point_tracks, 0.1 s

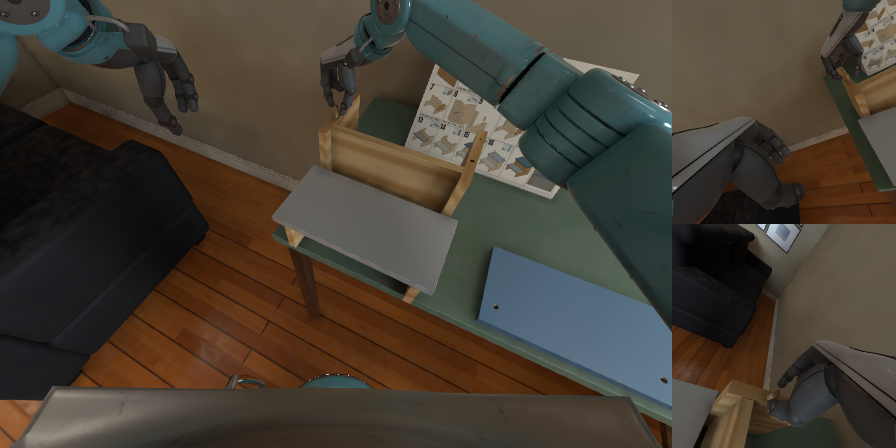R 2 -245 558, -5 57 82, -65 -64 41, 10, tips 16 29 124, 15 65 125, 7 44 69. L -233 -166 412, 0 55 83, -2 83 -55, 40, tips 14 -19 124, 21 -74 126, 4 -74 125. Base. Camera 1371, 0 -56 -83
0: (339.6, 37.3, 0.460)
1: (341.0, 106.9, 0.552)
2: (331.3, 100.1, 0.564)
3: (0.016, 0.029, 0.124)
4: (0.015, 0.065, 0.125)
5: (0.007, 0.044, 0.069)
10: (131.7, 20.1, 0.312)
11: (174.2, 126.0, 0.395)
12: (187.5, 101.5, 0.428)
13: (0.014, -0.019, 0.124)
14: (0.021, -0.074, 0.126)
15: (0.004, -0.074, 0.125)
base: (0.000, 0.000, 0.000)

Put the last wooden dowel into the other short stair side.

3: (0.016, 0.028, 0.124)
4: (0.015, 0.064, 0.125)
5: (0.007, 0.042, 0.072)
10: (131.7, 20.2, 0.312)
11: (174.2, 125.9, 0.395)
12: (187.5, 101.6, 0.428)
13: (0.014, -0.018, 0.124)
14: (0.022, -0.075, 0.126)
15: (0.004, -0.074, 0.126)
